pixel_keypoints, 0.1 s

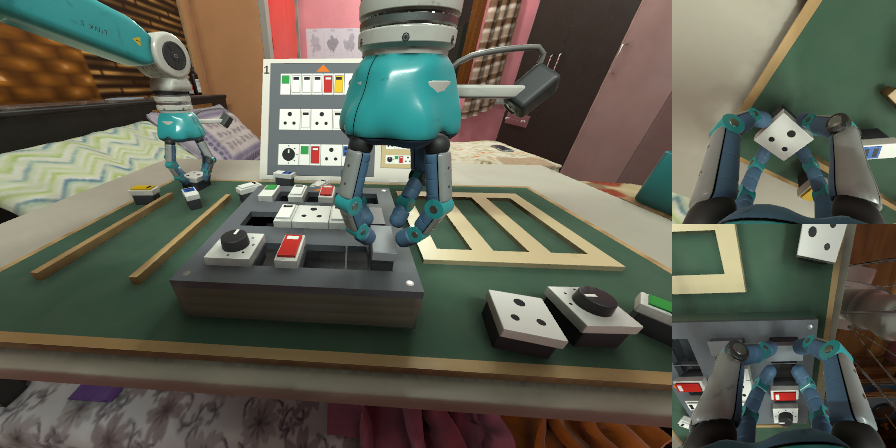R 44 -1 221, 0 86 50, -77 32 -55, 27, tips 0 -19 123, 22 0 123, 0 21 123, -22 0 123. L -310 -108 527, -1 87 49, 98 11 -18, 41, tips 0 27 123, 27 0 123, 0 -28 123, -27 0 123. Camera 207, 0 -87 -50

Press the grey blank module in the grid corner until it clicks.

R565264498557490475537504524t500510500i489500500m500488500r512500500 L342336499368426502350424497t500487495i484500494m500516494r518500493
